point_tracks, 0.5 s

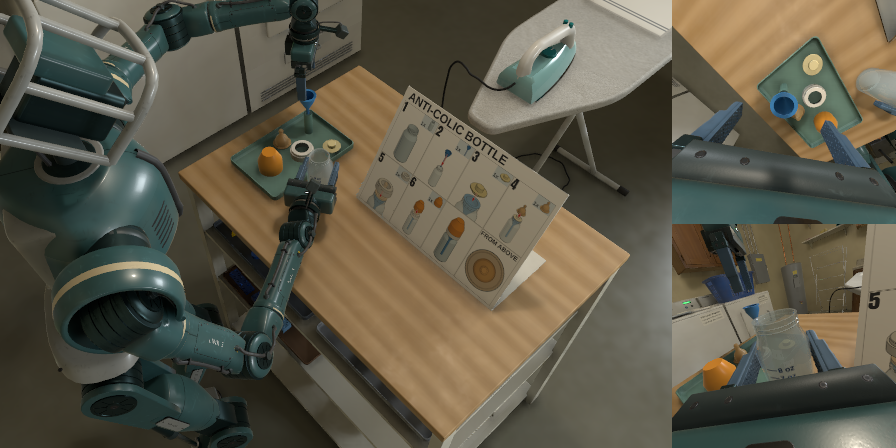R -35 -136 1475, 24 -77 59, 97 19 -15, 60. L -72 -350 1532, -1 60 80, -15 79 -60, 110. Base. Camera 1185, 0 -61 -80
0: (306.5, 203.6, 1.404)
1: (303.5, 161.7, 1.481)
2: (336.9, 167.7, 1.469)
10: (303.9, 36.5, 1.436)
11: (300.5, 96.0, 1.493)
12: (309.9, 61.1, 1.571)
base: (0.000, 0.000, 0.000)

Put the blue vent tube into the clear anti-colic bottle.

0: (306.7, 203.5, 1.404)
1: (305.8, 162.0, 1.480)
2: (335.0, 167.2, 1.470)
10: (303.7, 50.3, 1.468)
11: (302.5, 101.8, 1.538)
12: (308.4, 79.2, 1.588)
